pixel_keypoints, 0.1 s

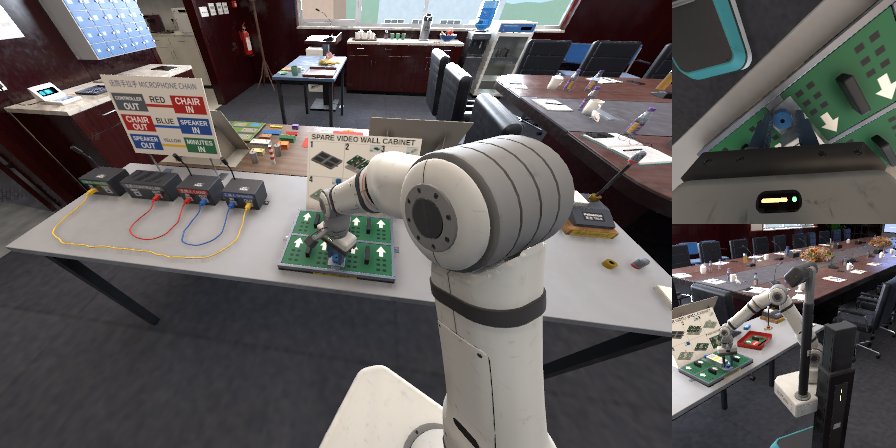R 0 104 702, -1 70 71, -74 -48 47, 32. Base. Camera 1428, 0 -70 -71

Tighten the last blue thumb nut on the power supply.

R499509500507550512491545488 B500500500
